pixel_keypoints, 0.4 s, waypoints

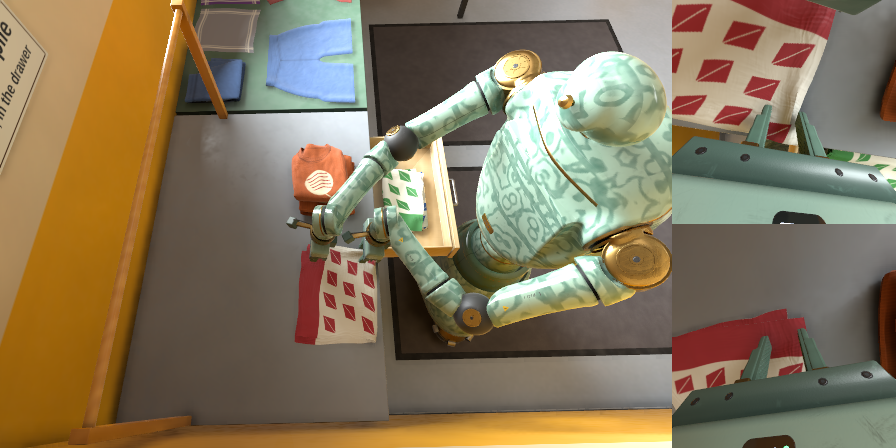R -64 80 1134, -21 43 88, 4 -90 44, 38. L 80 86 1133, -24 43 87, 3 -89 45, 34. Base. Camera 1896, -1 -41 -91

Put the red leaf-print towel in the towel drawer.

R485515503477556499478521506 L539515504526524506526557501 B500500500
